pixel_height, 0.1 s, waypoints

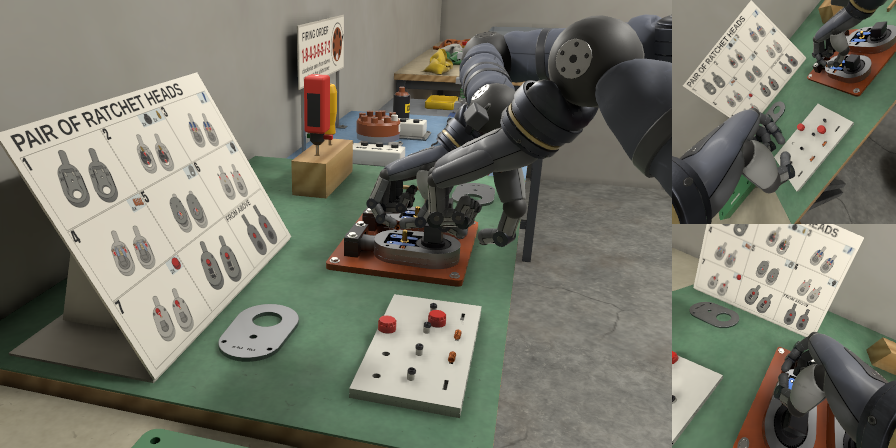R 87 358 884, -18 94 -30, -95 -10 28, 0, tips 18 36 105, 19 55 108, 6 44 68, -10 41 60, -21 40 55. L 139 270 628, 1 100 0, 80 0 -60, 5, tips 17 -33 107, 18 -61 108, 6 -44 74, -10 -41 66, -22 -39 59. Base. Camera 422, 0 37 93, 100 0 0

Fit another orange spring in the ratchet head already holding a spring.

R388222054501500501500t500502499i500498499m500500500r500499500l500500500 L469244151500500500501t501501500i500500500m500500499r500500499l500500500 B500500500
